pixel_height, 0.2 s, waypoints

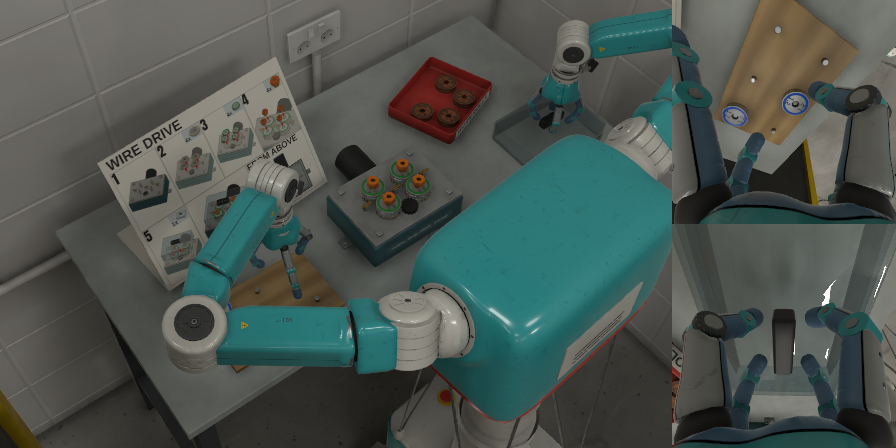R 459 1383 1314, -1 100 1, -15 0 -99, 52, tips 0 -33 123, 33 0 123, 0 33 123, -33 0 123. L -119 1304 894, -1 100 1, 93 0 37, 60, tips 0 36 123, 90 0 114, 0 -37 123, -96 0 109. Base. Camera 1453, -1 80 60, 100 1 0

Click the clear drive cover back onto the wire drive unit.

R552116070500500500493t500504500i496500500m500497500r504500500 L279255149t500500499i504500496m500500500r500500500
